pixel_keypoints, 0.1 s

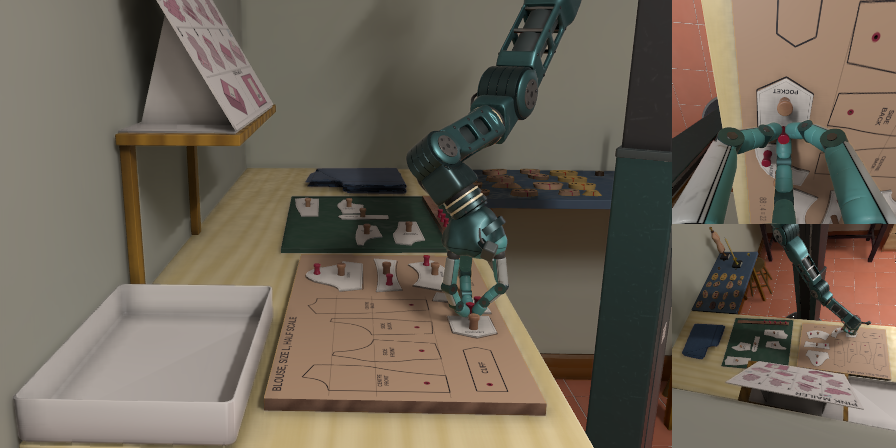R 210 130 1086, -1 97 26, -89 -13 44, 5, tips 0 -11 151, 9 5 151, -9 5 151. Base. Camera 455, 0 -96 -27

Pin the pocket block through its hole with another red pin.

R637522504641633503623628505t500520488i478484482m522483482 B500500500
